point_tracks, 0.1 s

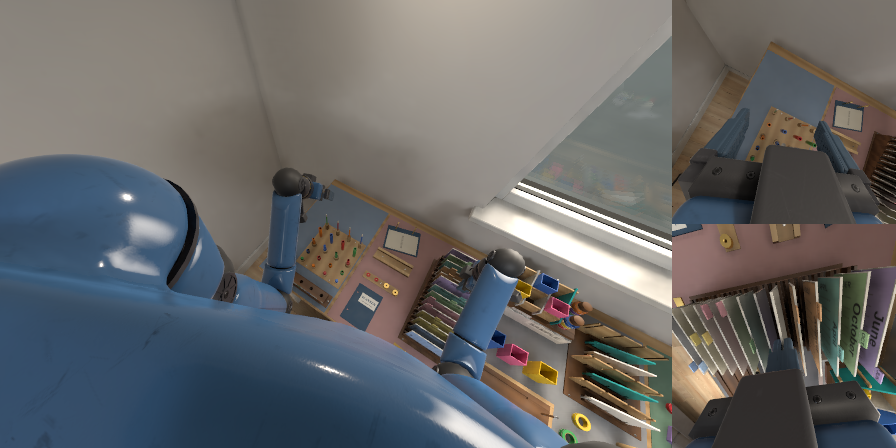R 426 214 754, 0 52 86, 56 -71 43, 2. L -65 -106 779, 24 -1 97, 95 22 -23, 94. Base. Camera 1695, 0 -52 -86
0: (481.5, 275.1, 0.651)
1: (460.6, 289.1, 0.750)
2: (462.6, 283.8, 0.759)
10: (303.2, 187.6, 0.663)
11: (331.8, 195.6, 0.766)
12: (301.4, 189.5, 0.792)
base: (0.000, 0.000, 0.000)

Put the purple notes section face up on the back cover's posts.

0: (481.0, 271.4, 0.638)
1: (455.8, 283.2, 0.741)
2: (458.0, 278.3, 0.749)
